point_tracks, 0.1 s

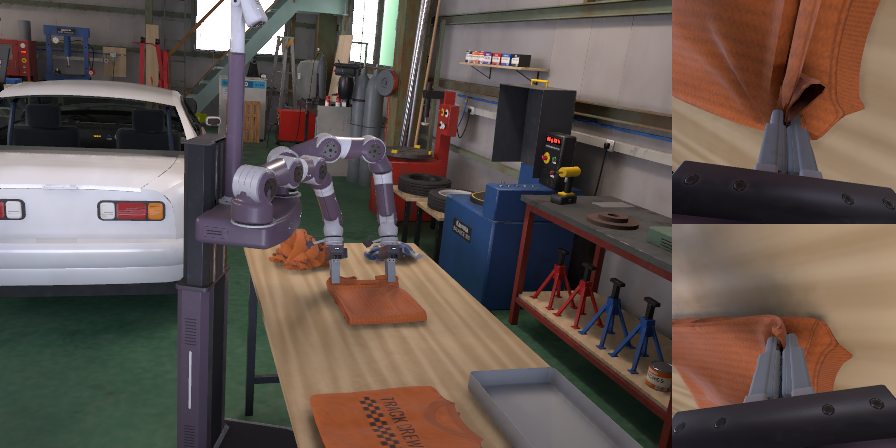R -3 201 2230, 3 99 -15, -25 15 96, 6. L 200 201 2277, 4 99 -15, -25 15 96, 5. Base. Camera 1654, 7 -96 -27
0: (333.0, 245.7, 2.248)
1: (335.0, 278.9, 2.218)
2: (333.2, 279.4, 2.243)
10: (388.0, 245.4, 2.295)
11: (388.6, 278.3, 2.289)
12: (390.9, 277.9, 2.265)
base: (0.000, 0.000, 0.000)

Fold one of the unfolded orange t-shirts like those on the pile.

0: (332.6, 246.1, 2.248)
1: (334.7, 279.3, 2.219)
2: (333.0, 279.7, 2.243)
10: (387.9, 245.6, 2.297)
11: (388.9, 278.4, 2.288)
12: (390.7, 278.0, 2.269)
